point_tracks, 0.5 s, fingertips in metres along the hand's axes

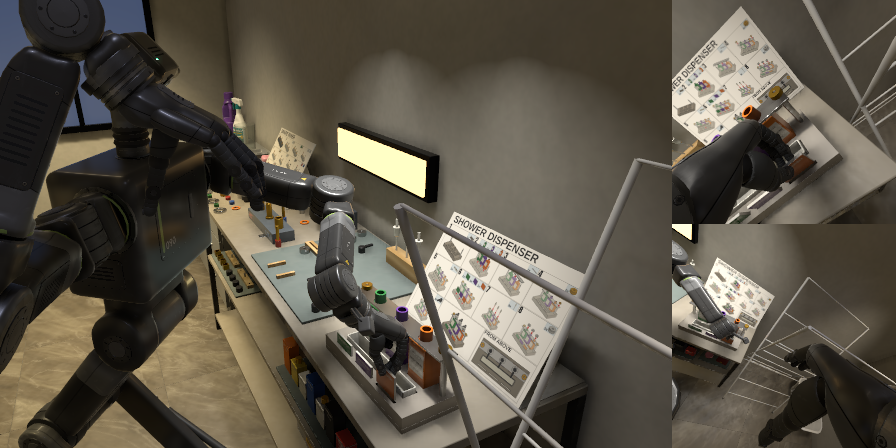R -154 -27 581, 2 93 37, 97 -11 22, 96, tips 15 -12 123, 21 106 124, 4 106 125, -13 107 122, -28 104 102. L 100 285 991, 2 93 36, -93 15 -34, 1, tips 14 -38 125, 23 -55 125, 5 -53 124, -10 -43 56, -22 -42 51. Base. Camera 736, -2 -93 -37
0: (188.3, 93.5, 0.536)
1: (149.3, 205.0, 0.568)
2: (252.4, 194.8, 0.593)
3 thumb: (0.015, -0.012, 0.123)
4 index: (0.021, 0.106, 0.124)
5 middle: (0.004, 0.106, 0.125)
6 ring: (-0.013, 0.107, 0.122)
7 little: (-0.028, 0.104, 0.102)
10: (387.0, 314.8, 0.948)
11: (381.2, 368.9, 0.988)
12: (390.5, 366.3, 0.995)
13 thumb: (0.014, -0.038, 0.125)
14 index: (0.023, -0.055, 0.125)
15 middle: (0.005, -0.053, 0.124)
16 ring: (-0.010, -0.043, 0.056)
17 little: (-0.022, -0.042, 0.051)
base: (0.000, 0.000, 0.000)

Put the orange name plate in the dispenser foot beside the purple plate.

0: (188.2, 93.4, 0.536)
1: (149.3, 204.9, 0.568)
2: (252.4, 194.7, 0.594)
10: (388.2, 318.1, 0.954)
11: (381.2, 372.5, 0.991)
12: (390.4, 370.1, 0.998)
13 thumb: (0.014, -0.050, 0.121)
14 index: (0.023, -0.051, 0.124)
15 middle: (0.005, -0.045, 0.120)
16 ring: (-0.010, -0.043, 0.055)
17 little: (-0.021, -0.041, 0.052)
